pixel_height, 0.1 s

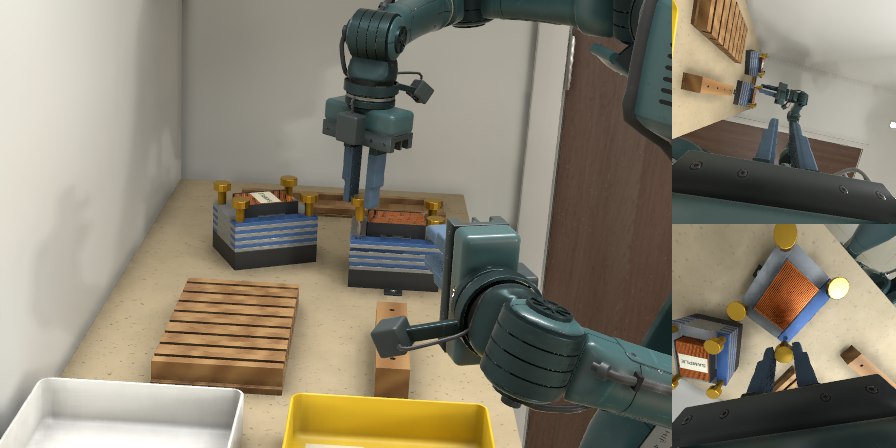R 53 429 1388, -3 100 1, 76 3 -64, 24. L 108 333 930, -23 -1 97, -1 -100 -1, 17. Base. Camera 553, 2 32 95, 100 -5 0

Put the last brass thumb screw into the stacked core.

R360196122500500500490 B500500500
